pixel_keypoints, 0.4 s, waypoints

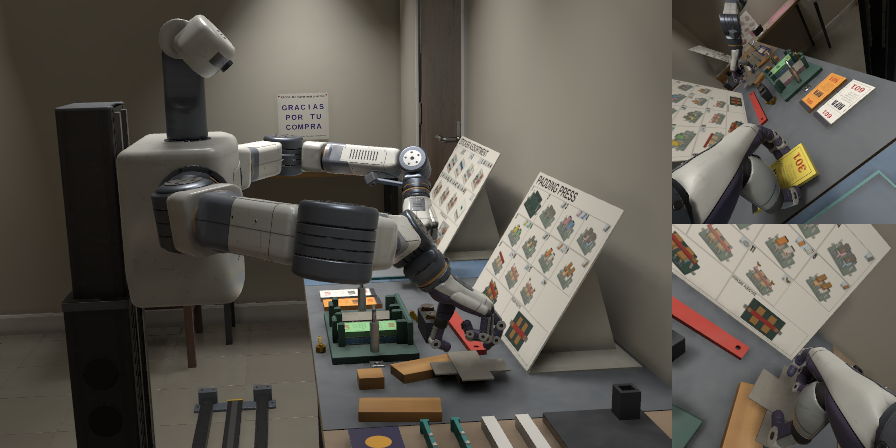R 213 206 1343, 3 98 21, 100 -4 7, 34, tips 15 13 109, 15 81 111, 6 43 74, -10 40 66, -21 39 59. L 171 78 1847, 3 98 21, 2 -21 98, 45, tips 15 -15 124, 24 -75 125, 6 -75 125, -9 -40 59, -21 -39 53. Base. Camera 1328, -3 -98 -21

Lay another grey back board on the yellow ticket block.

R629581500614688500643686500t500500500i500500500m500500500r500500500l499500500 L561442455562521452564529458t501483497i499509498m500508498r499499498l500499499 B500500500
